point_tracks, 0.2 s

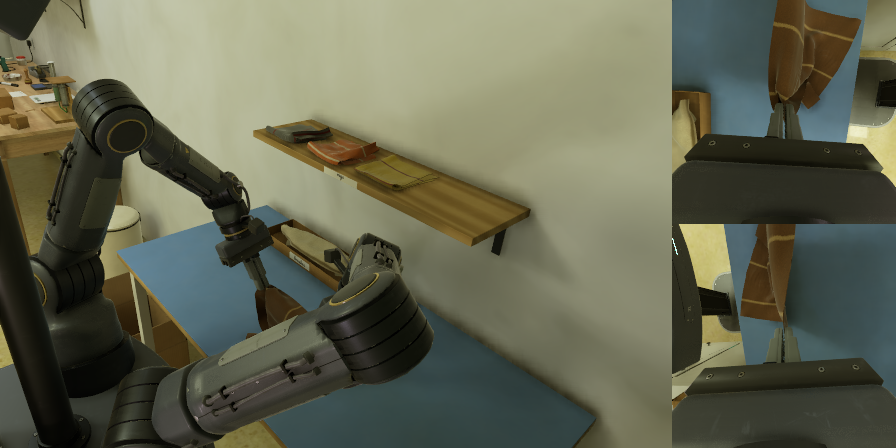R -10 221 944, -33 74 59, 74 -18 65, 2. L -165 131 1094, 33 89 30, -75 44 -49, 3. Base. Camera 784, 6 -88 -48
0: (352.0, 297.8, 0.874)
1: (325.5, 340.5, 0.937)
2: (334.0, 336.7, 0.951)
10: (239.3, 233.9, 1.057)
11: (256.2, 284.6, 1.088)
12: (264.7, 279.4, 1.099)
base: (0.000, 0.000, 0.000)

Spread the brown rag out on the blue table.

0: (363.4, 303.8, 0.904)
1: (336.8, 344.5, 0.968)
2: (344.4, 341.1, 0.981)
10: (248.2, 242.5, 1.082)
11: (267.9, 289.8, 1.118)
12: (274.9, 284.8, 1.127)
